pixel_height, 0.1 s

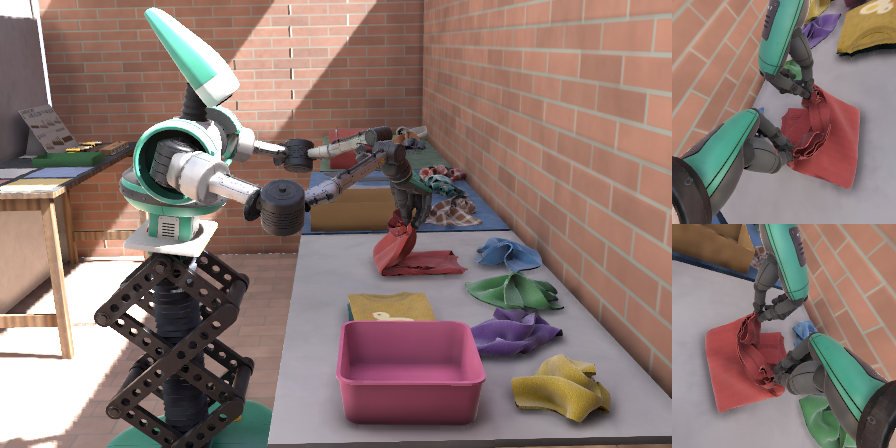R 181 454 1664, 0 100 0, 67 0 74, 0, tips 16 41 125, 22 52 126, 4 49 125, -13 47 121, -28 49 110. L 178 455 1782, -1 100 0, -72 -1 70, 0, tips 14 -38 125, 22 -49 125, 8 -47 125, -12 -47 122, -28 -49 109. Base. Camera 600, -1 27 96, 100 2 0

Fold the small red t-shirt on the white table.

R418225131500500499500t505539478i495474488m501489494r500500500l500501500 L412214129500500499500t506461478i497522489m497509495r500500500l500499500 B500500500
